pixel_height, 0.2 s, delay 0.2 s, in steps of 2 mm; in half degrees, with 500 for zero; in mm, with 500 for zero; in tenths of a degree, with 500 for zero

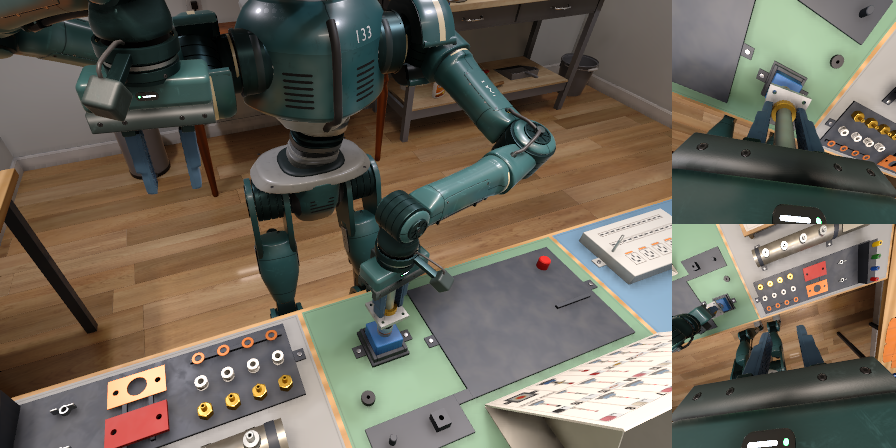R -181 271 370, -5 100 -1, -96 -5 -28, 36. L 93 604 444, -1 100 -1, -83 -1 -56, 32. Base. Camera 1539, 0 68 74, 100 0 0

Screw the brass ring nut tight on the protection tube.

R172177634 L387303467499598500490 B500500500
